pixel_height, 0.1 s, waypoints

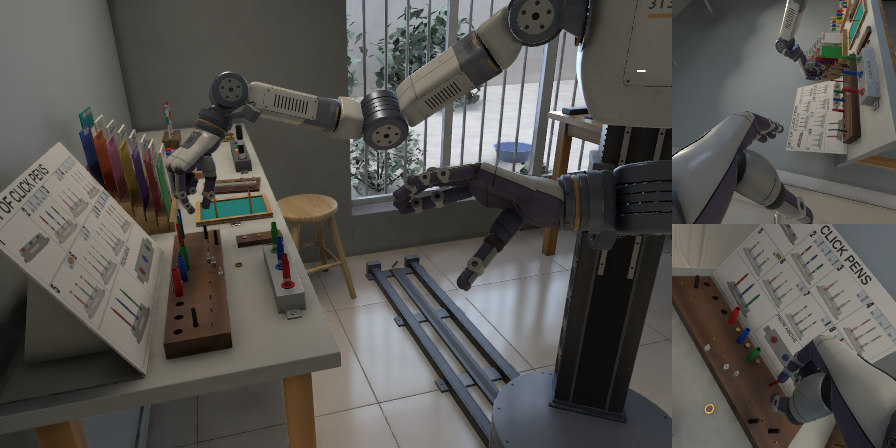R -276 326 885, 1 100 -1, -74 0 -68, 6, tips 15 32 124, 16 62 125, 7 44 74, -10 40 66, -21 39 60. L 105 245 519, -83 52 -19, 47 49 -74, 96, tips 15 12 123, 21 -106 124, 4 -106 125, -13 -107 122, -28 -104 102. Base. Camera 453, -1 39 92, 100 4 0

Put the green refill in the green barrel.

R177201125501506501499t500500500i500500500m500500500r500500499l499500499 L434239208501500499500 B500500500
